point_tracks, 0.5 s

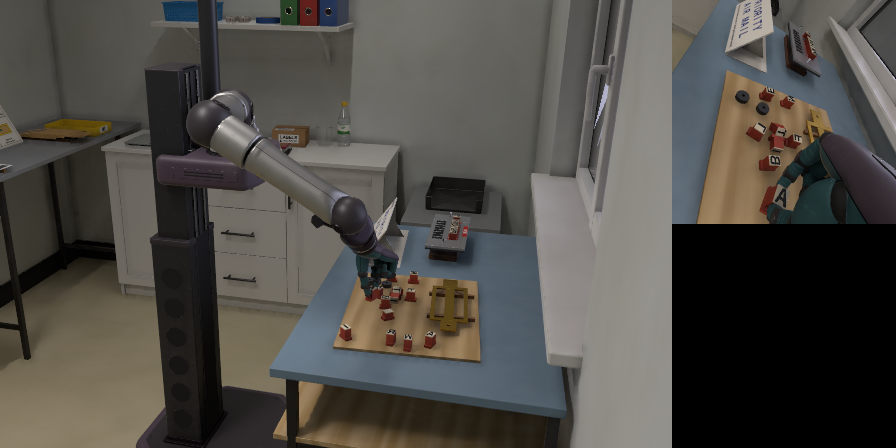R 80 145 1559, -1 94 34, 61 -27 75, 5, tips 15 33 124, 16 63 125, 7 43 66, -10 41 59, -21 40 54. Base. Camera 750, 1 -94 -34
0: (372.0, 237.7, 1.518)
1: (367.4, 289.1, 1.549)
2: (373.7, 285.4, 1.568)
3: (0.015, 0.033, 0.124)
4: (0.016, 0.063, 0.125)
5: (0.007, 0.043, 0.066)
6: (-0.010, 0.041, 0.059)
7: (-0.021, 0.040, 0.054)
base: (0.000, 0.000, 0.000)

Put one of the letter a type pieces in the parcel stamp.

0: (412.2, 203.8, 1.606)
1: (406.6, 252.4, 1.641)
2: (413.2, 250.7, 1.651)
3: (0.016, 0.045, 0.120)
4: (0.017, 0.051, 0.121)
5: (0.007, 0.044, 0.063)
6: (-0.011, 0.042, 0.056)
7: (-0.021, 0.041, 0.052)
